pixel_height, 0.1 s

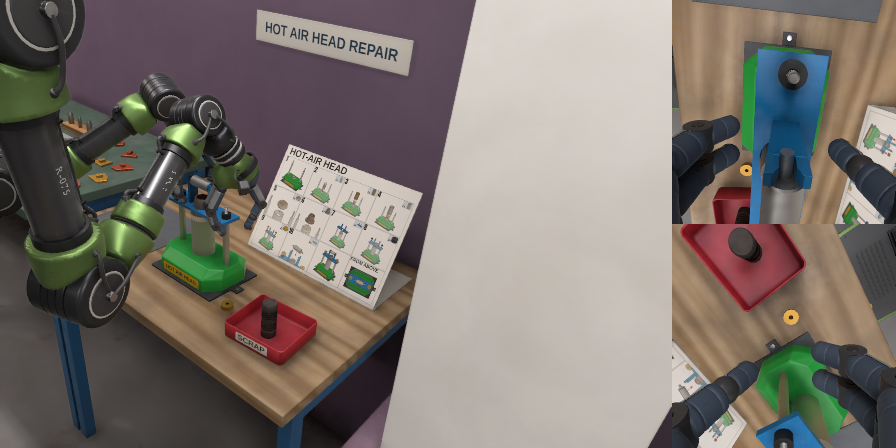R -154 494 905, 0 100 0, -90 0 -44, 39, tips 0 -28 145, 12 28 146, -12 28 147. L -272 499 1058, 0 100 0, 59 0 80, 65, tips 0 42 145, 12 -40 147, -12 -40 146. Base. Camera 706, 5 46 89, 99 -10 0

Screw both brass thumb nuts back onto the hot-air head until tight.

R230243165500501500491t500504499i500496499m500497500 L177181207500496500502t500499500i500501500m500501500 B500500500
